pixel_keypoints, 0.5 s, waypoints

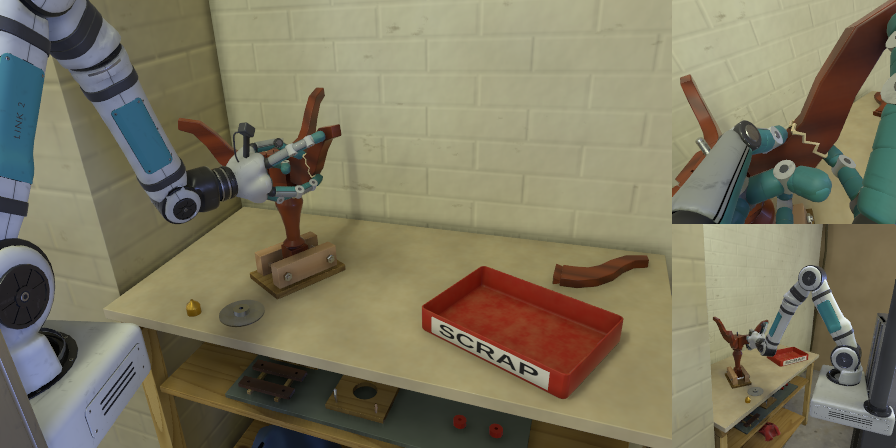R -67 -121 1062, 81 -31 51, 26 95 17, 64, tips 0 -8 146, 111 -36 130, 27 39 151, -37 52 149, 20 6 93. Base. Camera 626, -8 -90 -42

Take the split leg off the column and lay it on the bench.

R408417495458366497468420495t500516491i500500500m494489498r508489500l500500500 B500500500
